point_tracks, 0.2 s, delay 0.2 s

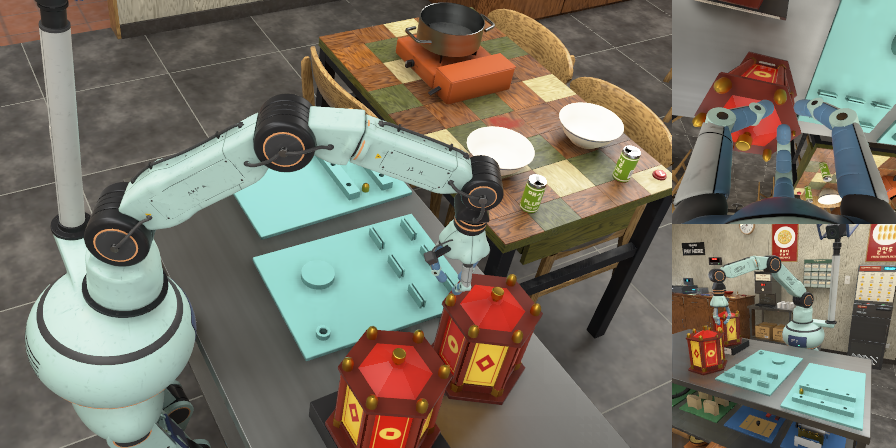R 232 109 1522, -8 72 69, -14 -70 71, 28, tips 0 -22 146, 19 11 147, -19 11 146. Base. Camera 2186, 8 -72 -69
0: (465.1, 235.5, 1.439)
1: (456.3, 288.0, 1.505)
2: (450.3, 269.8, 1.539)
3: (0.000, -0.022, 0.146)
4: (0.019, 0.011, 0.147)
5: (-0.019, 0.011, 0.146)
base: (0.000, 0.000, 0.000)

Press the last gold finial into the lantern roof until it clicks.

0: (452.5, 208.0, 1.483)
1: (444.3, 260.1, 1.550)
2: (439.0, 242.7, 1.584)
3: (0.000, -0.022, 0.147)
4: (0.020, 0.011, 0.147)
5: (-0.020, 0.011, 0.146)
